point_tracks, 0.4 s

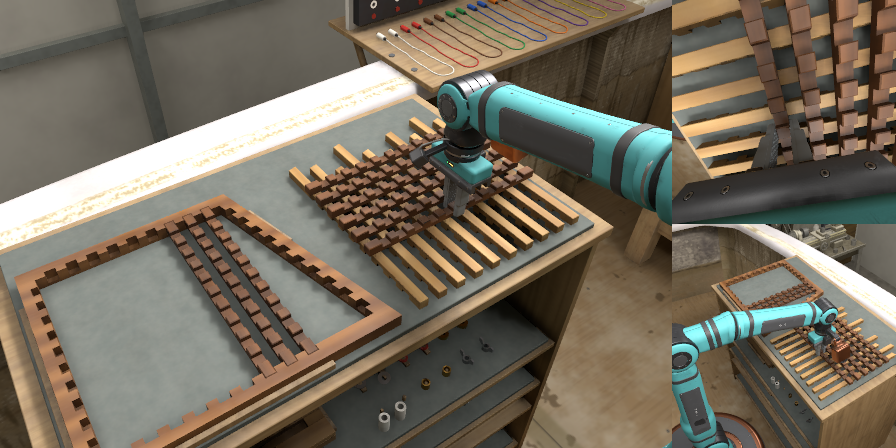R 220 -35 1133, 2 74 68, -54 -56 63, 17. Camera 788, -2 -74 -67
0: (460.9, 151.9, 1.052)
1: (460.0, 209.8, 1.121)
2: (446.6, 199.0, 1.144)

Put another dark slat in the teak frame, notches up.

0: (459.9, 143.7, 1.039)
1: (456.1, 200.4, 1.113)
2: (448.6, 194.5, 1.126)
